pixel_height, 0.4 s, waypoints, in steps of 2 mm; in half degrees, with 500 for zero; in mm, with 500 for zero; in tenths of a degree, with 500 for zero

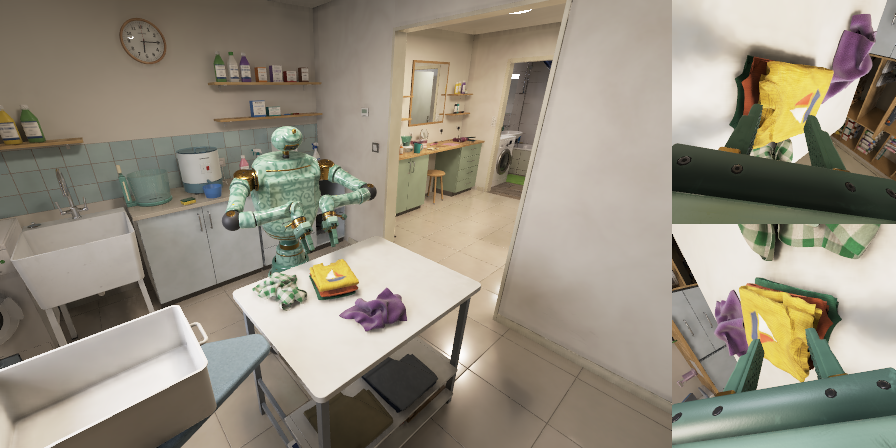R -135 682 1282, 34 78 -52, -45 62 64, 50. L -18 680 1340, 18 78 -60, 25 -63 -74, 50. Base. Camera 1637, -1 40 92, 100 2 0

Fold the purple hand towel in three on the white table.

R309248478 L334242479 B541429572
